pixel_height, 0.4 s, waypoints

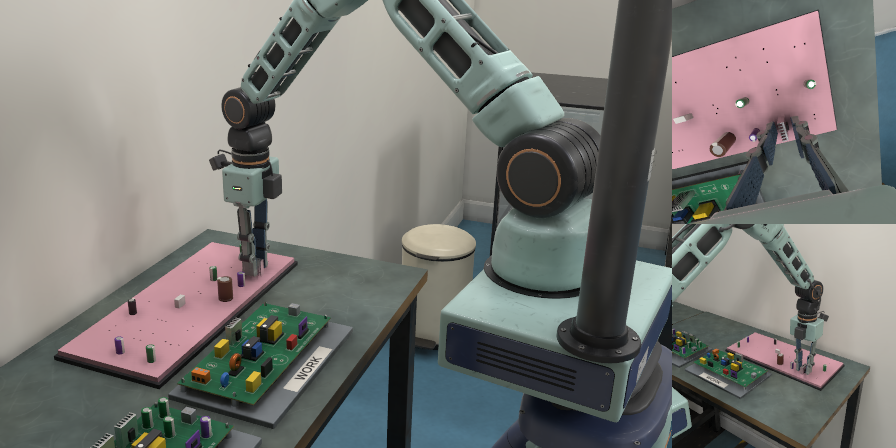R -146 602 1264, -1 100 0, 40 0 92, 27. Base. Camera 630, 0 39 92, 100 0 0

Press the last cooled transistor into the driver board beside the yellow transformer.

R254259028500499500474 B500500500
